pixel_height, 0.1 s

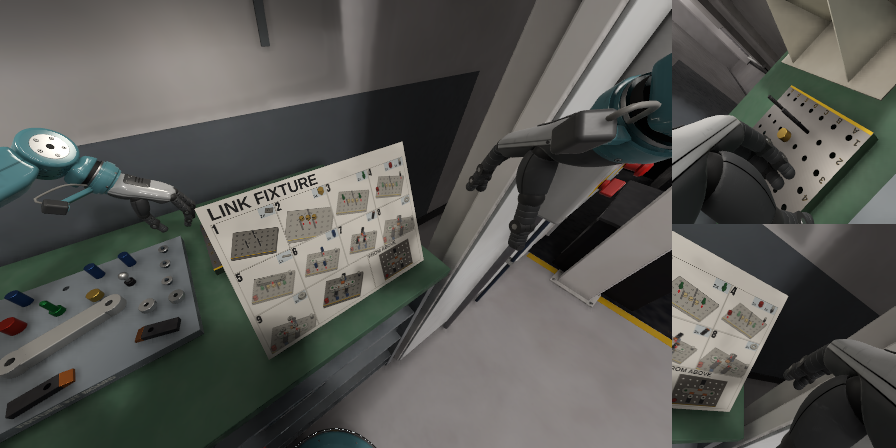R 217 198 237, 0 100 0, 3 0 100, 96, tips 15 -12 123, 21 106 124, 4 106 125. L -384 370 385, 0 100 1, -89 1 -46, 35, tips 15 -22 125, 21 -72 125, 4 -72 126. Base. Camera 476, 0 69 72, 100 0 0

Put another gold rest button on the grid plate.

R493207278 L150234102499509500499t500500500i500500500 B500500500
